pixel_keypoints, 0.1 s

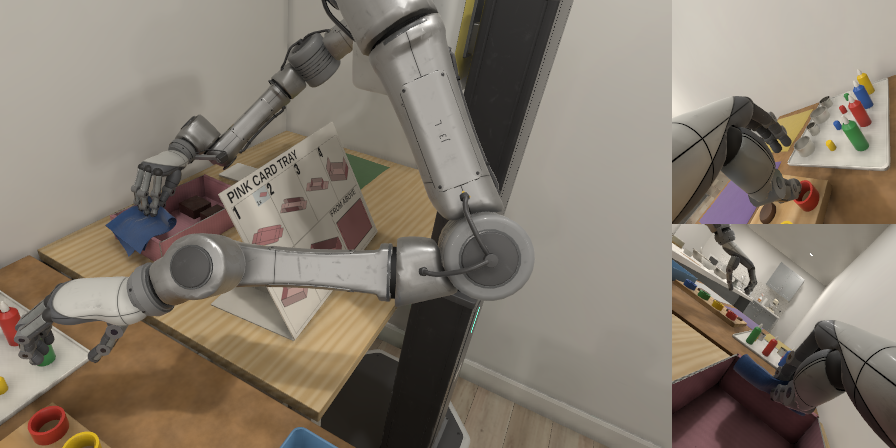R -409 -32 993, -27 96 -1, -27 -9 -96, 0, tips 17 40 135, 25 54 135, 7 54 137, -12 52 131. L -351 162 592, -48 77 42, 86 33 38, 44, tips 14 -20 134, 25 -81 135, 7 -81 135, -11 -82 131. Base. Camera 630, 7 -84 -54

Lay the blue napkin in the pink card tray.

R340404522328481522322480523t503524491i498488495m499490495r500500500 L259583500264688502208671499t500500500i500501500m500500500r500501500 B500500500
